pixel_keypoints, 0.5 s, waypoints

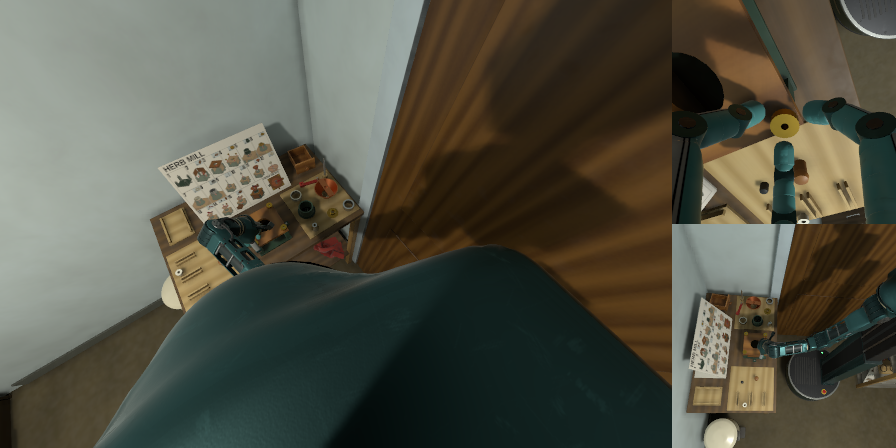R -309 72 850, 0 45 90, -37 83 -41, 37, tips 0 -27 152, 23 13 152, -23 13 152. Base. Camera 1702, 0 -45 -89

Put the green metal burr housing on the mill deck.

R404501463419514466412530471t500500500i500500499m500500500 B500500500
